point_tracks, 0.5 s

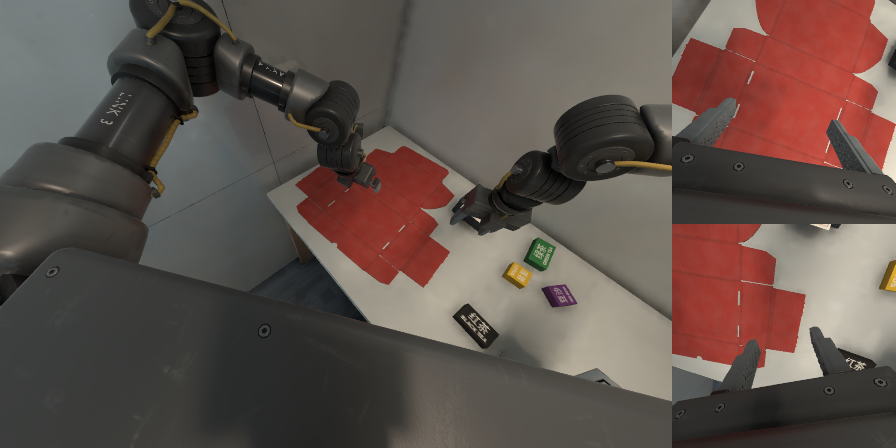R 327 3 552, -3 37 93, 92 36 -12, 60. L 65 -128 645, 28 8 96, 83 48 -28, 110. Base. Camera 684, 0 -51 -86
0: (502.9, 202.0, 0.440)
1: (451.6, 218.3, 0.557)
2: (484.1, 230.1, 0.547)
10: (348.5, 164.7, 0.530)
11: (377.6, 188.3, 0.627)
12: (338.7, 169.3, 0.663)
base: (0.000, 0.000, 0.000)

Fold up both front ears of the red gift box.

0: (490.2, 213.3, 0.475)
1: (444.5, 226.3, 0.592)
2: (474.9, 237.6, 0.582)
10: (347.4, 176.6, 0.565)
11: (375.2, 197.2, 0.662)
12: (338.4, 178.6, 0.699)
